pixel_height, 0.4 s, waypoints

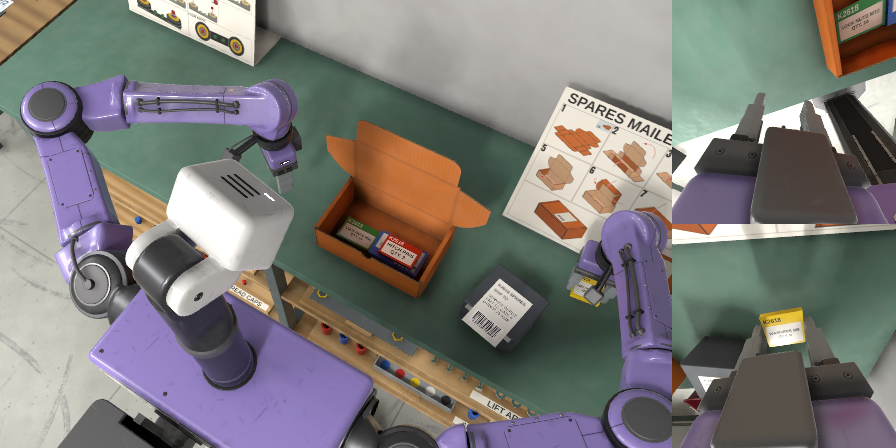R 448 1060 454, 0 100 0, 90 0 -43, 53. L -138 967 661, -3 100 2, 41 3 -91, 50. Base. Camera 1131, -3 87 49, 100 3 0

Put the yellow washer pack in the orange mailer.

R512273114499504500498 L279174164
